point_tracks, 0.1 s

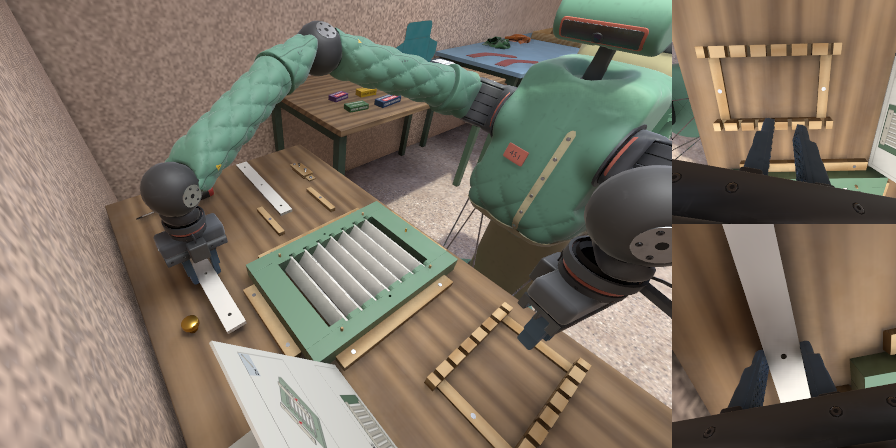R -270 100 629, -3 74 67, 79 -39 47, 35. L 270 148 408, -3 74 67, -92 24 -31, 22. Camera 532, 3 -75 -67
0: (187.3, 228.6, 0.549)
1: (190.9, 277.4, 0.616)
2: (217.3, 265.1, 0.642)
10: (589.0, 277.5, 0.328)
11: (525.1, 338.9, 0.401)
12: (547.3, 327.7, 0.414)

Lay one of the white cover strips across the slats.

0: (184.8, 207.0, 0.518)
1: (191.5, 260.8, 0.585)
2: (213.0, 249.0, 0.610)
10: (590.1, 276.8, 0.327)
11: (525.9, 338.4, 0.401)
12: (548.1, 327.3, 0.414)
